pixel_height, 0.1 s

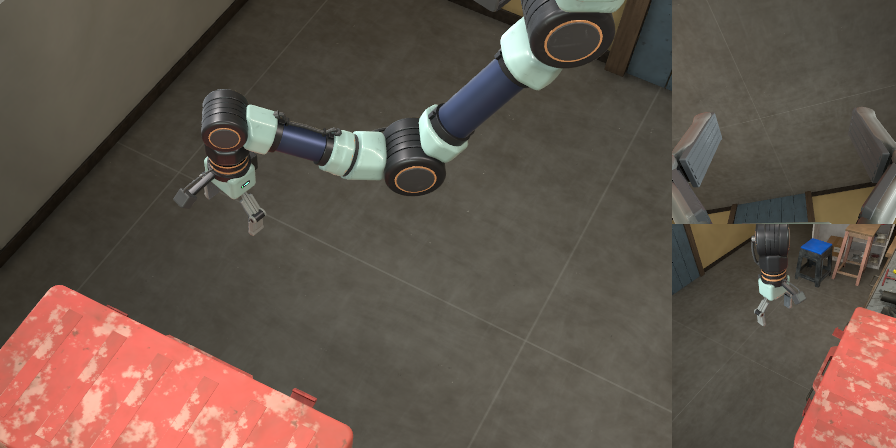R -140 1412 1041, 0 100 0, -72 0 70, 96. Base. Camera 1667, 2 81 59, 100 -2 0

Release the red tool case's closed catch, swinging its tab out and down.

R233211255500500500500 B524491490
